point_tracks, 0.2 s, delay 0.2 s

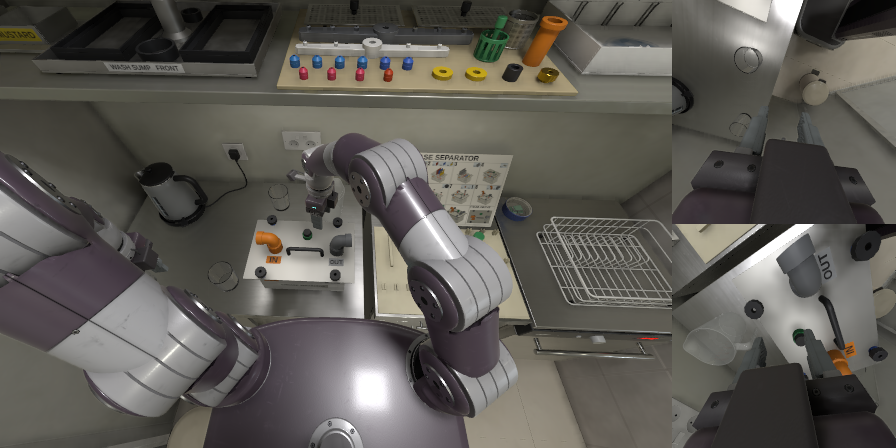R -43 -22 790, -1 55 83, -34 78 -52, 55. L -392 122 571, 0 55 84, 13 83 -54, 44. Base. Camera 904, 0 -56 -83
0: (319.2, 189.7, 0.690)
1: (325.2, 206.5, 0.809)
2: (316.1, 225.7, 0.770)
10: (116.7, 254.1, 0.470)
11: (151.5, 293.0, 0.553)
12: (158.6, 265.3, 0.588)
base: (0.000, 0.000, 0.000)

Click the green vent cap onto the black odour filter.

0: (343.1, 188.3, 0.709)
1: (342.2, 204.5, 0.830)
2: (341.8, 224.3, 0.788)
10: (116.8, 253.9, 0.470)
11: (151.5, 292.8, 0.554)
12: (158.6, 265.1, 0.588)
